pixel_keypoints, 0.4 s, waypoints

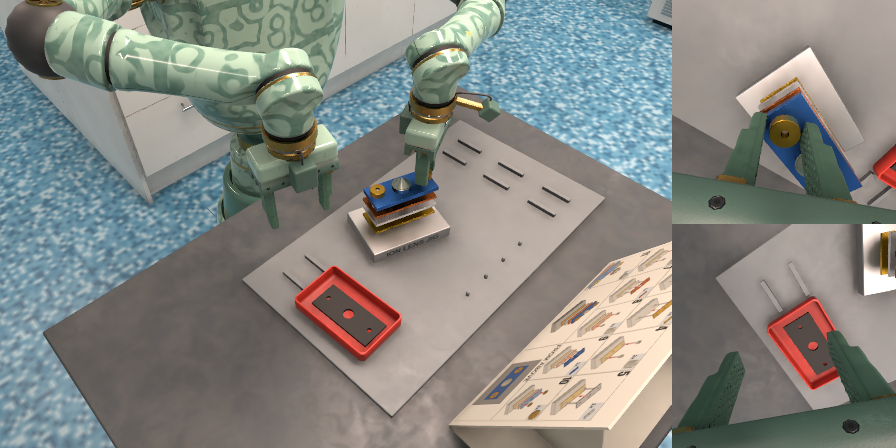R -53 -21 825, 3 67 74, 90 -34 27, 70. L 148 -89 956, 3 67 74, -39 70 -61, 30. Base. Camera 1668, -2 -67 -74

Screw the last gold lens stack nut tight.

R455381500 L594331499597430499579406498 B500500500
